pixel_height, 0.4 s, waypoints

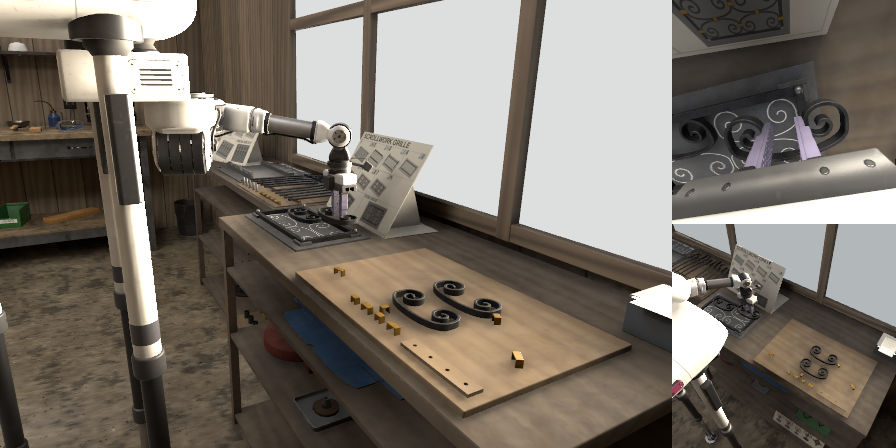R 14 363 1350, 1 100 0, 50 -1 -87, 29. Base. Camera 434, 0 28 96, 100 -1 0

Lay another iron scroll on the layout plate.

R329215050500500500505
